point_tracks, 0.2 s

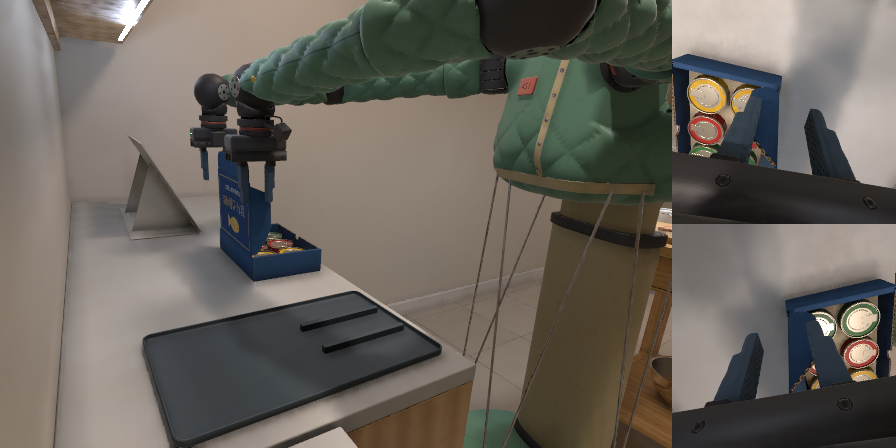R -316 -129 1069, -3 97 26, 85 -11 51, 40. L -159 -55 817, -4 96 26, -85 11 -51, 40. Base. Camera 1204, 5 -97 -25
0: (212.9, 127.2, 1.038)
1: (203.3, 174.5, 1.054)
2: (226.1, 173.5, 1.084)
10: (254.9, 134.8, 0.785)
11: (241.4, 196.8, 0.802)
12: (269.7, 194.6, 0.832)
base: (0.000, 0.000, 0.000)

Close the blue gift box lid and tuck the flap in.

0: (217.7, 127.9, 1.031)
1: (207.8, 175.4, 1.047)
2: (230.6, 174.4, 1.078)
10: (256.6, 134.7, 0.800)
11: (243.1, 195.6, 0.816)
12: (270.9, 193.5, 0.847)
